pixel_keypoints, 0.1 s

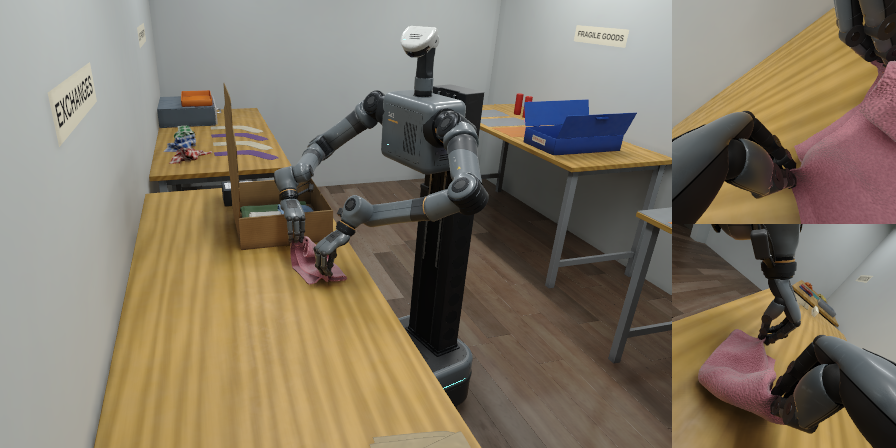R -127 49 1751, 4 97 25, 25 23 -94, 0, tips 16 33 123, 24 49 124, 6 48 125, -13 48 121. L -32 145 1645, -1 91 41, 85 -21 49, 0, tips 16 -38 125, 24 -54 126, 6 -53 126, -13 -48 121. Base. Camera 860, 1 -91 -41

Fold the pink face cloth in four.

R460469500t505533485i498480489m500490494r500500500 L486520503490569503483571503t506461480i498523489m500512494r500500500 B500500500
